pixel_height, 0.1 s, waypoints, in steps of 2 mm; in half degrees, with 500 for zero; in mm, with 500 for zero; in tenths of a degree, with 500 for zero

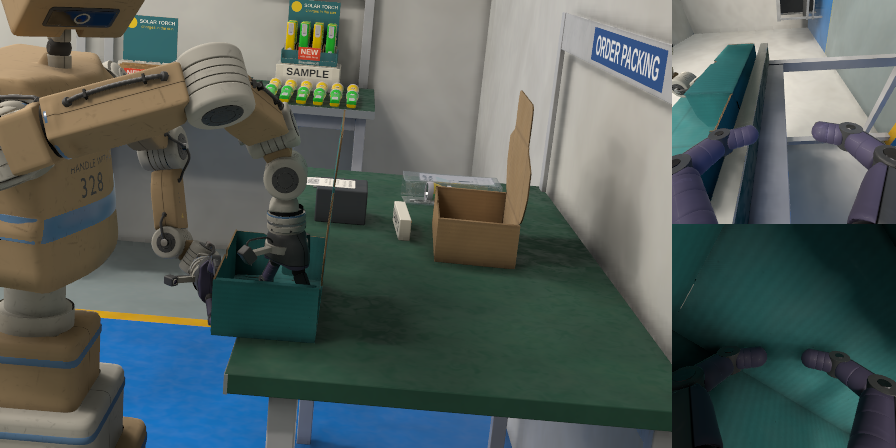R -32 565 1521, 8 100 6, -62 0 79, 29, tips 0 -23 130, 0 23 130. L -170 655 1834, 28 1 -96, 1 100 1, 45, tips 0 32 131, 0 -30 130. Base. Camera 1347, 2 26 97, 100 -8 0

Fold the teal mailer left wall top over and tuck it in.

R285321388499501501513t500495503i500510505 L231303343502498500499t500501501i500499500 B500500500
